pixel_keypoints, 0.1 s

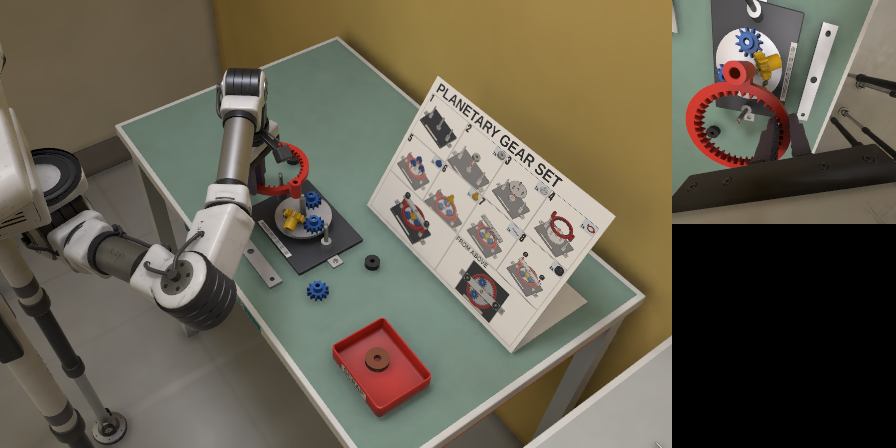R -151 -75 1322, -1 65 76, -51 65 -57, 16. Base. Camera 1932, 0 -65 -76

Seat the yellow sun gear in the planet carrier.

R432386481439452479434462486
